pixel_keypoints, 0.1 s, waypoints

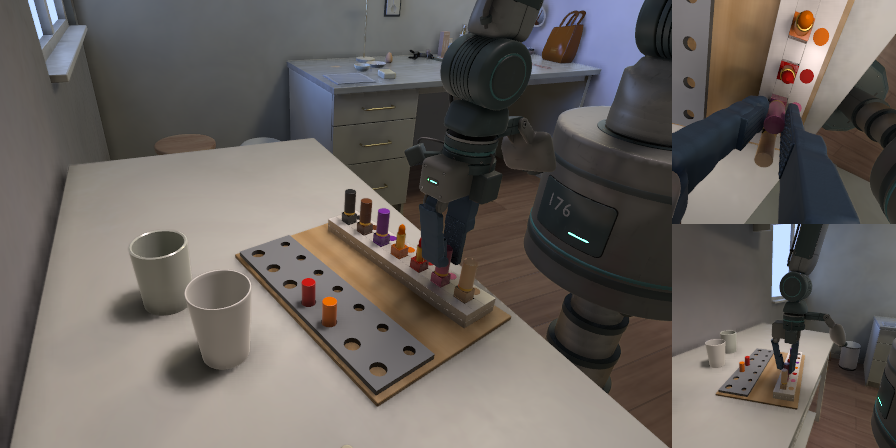R 159 42 629, -4 87 49, 80 -26 54, 18. Base. Camera 419, 3 -87 -50

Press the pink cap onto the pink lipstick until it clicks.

R625424497606546505615539490 B500500500
